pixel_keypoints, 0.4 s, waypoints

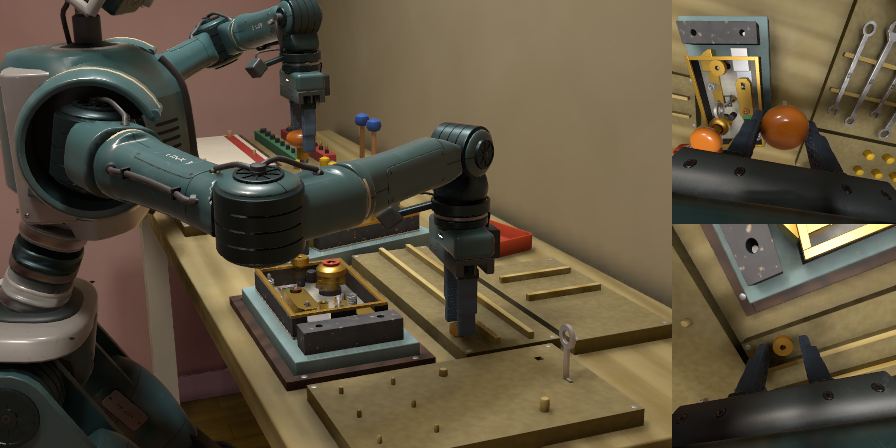R 151 115 1175, 3 96 28, -19 -27 95, 38. L -55 -139 1634, 3 96 28, -32 -25 91, 51. Base. Camera 460, -3 -96 -27

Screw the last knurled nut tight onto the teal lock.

R622508501627655512618641492 L464270500462371497472381503
